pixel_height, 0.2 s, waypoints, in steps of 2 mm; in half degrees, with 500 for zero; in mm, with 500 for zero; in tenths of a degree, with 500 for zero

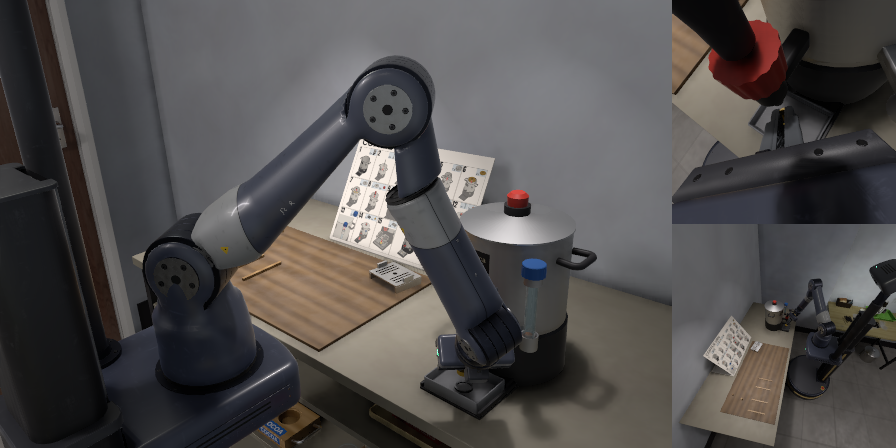R 182 615 858, 1 71 70, 100 0 -2, 5. Base. Camera 1460, -2 38 93, 100 6 0

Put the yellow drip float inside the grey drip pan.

R464376408500500500499 B500500500
